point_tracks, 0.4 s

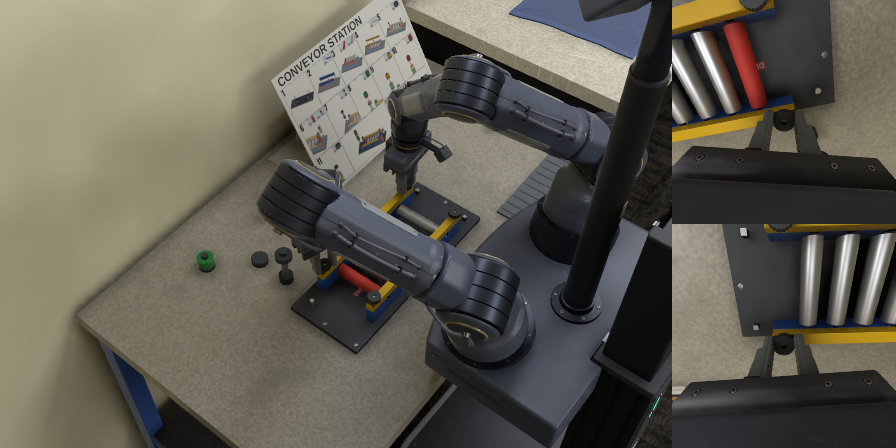R 149 -87 1827, 3 64 77, -59 64 -50, 24. L -23 78 1700, 3 64 77, -84 44 -33, 26. Base. Camera 1447, -3 -63 -77
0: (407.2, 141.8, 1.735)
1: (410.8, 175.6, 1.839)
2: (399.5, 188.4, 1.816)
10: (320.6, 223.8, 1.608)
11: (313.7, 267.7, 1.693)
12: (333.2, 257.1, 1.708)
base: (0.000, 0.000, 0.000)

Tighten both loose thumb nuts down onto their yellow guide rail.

0: (407.1, 142.6, 1.734)
1: (412.7, 174.2, 1.842)
2: (397.5, 191.4, 1.812)
10: (320.6, 224.3, 1.608)
11: (310.5, 270.0, 1.690)
12: (336.3, 255.8, 1.710)
